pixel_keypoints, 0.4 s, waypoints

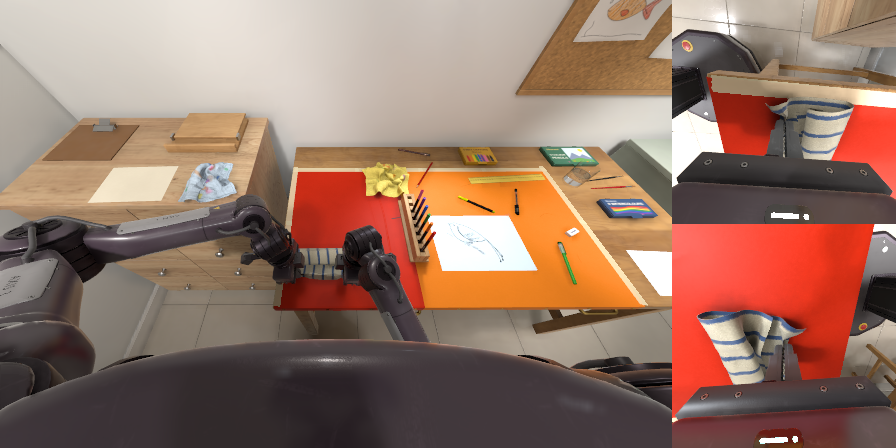R 31 152 670, -14 53 84, 1 85 -53, 2. L -118 148 673, 14 52 84, -1 -85 53, 2. Base. Head 0 56. Camera 1409, 0 -56 -83

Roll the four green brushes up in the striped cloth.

R519551470509562485509577482 L445550469459561484459576481 B500500500 E499500
